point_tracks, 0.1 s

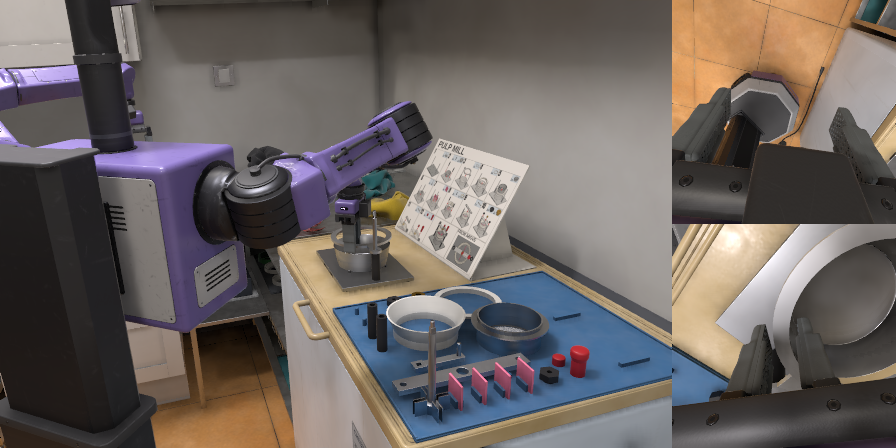R 39 51 1342, 4 94 32, 33 -32 89, 26. L -520 -157 1396, 4 95 32, 93 -16 34, 94. Base. Camera 567, -5 -95 -32
0: (349.6, 196.6, 1.303)
1: (348.3, 247.5, 1.322)
2: (354.0, 240.9, 1.362)
10: (120.8, 112.8, 1.357)
11: (152.2, 158.2, 1.415)
12: (104.5, 163.5, 1.377)
base: (0.000, 0.000, 0.000)

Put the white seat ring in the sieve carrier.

0: (349.6, 195.9, 1.303)
1: (348.0, 247.1, 1.320)
2: (354.3, 239.9, 1.364)
10: (120.8, 112.8, 1.357)
11: (152.2, 158.2, 1.415)
12: (104.6, 163.5, 1.377)
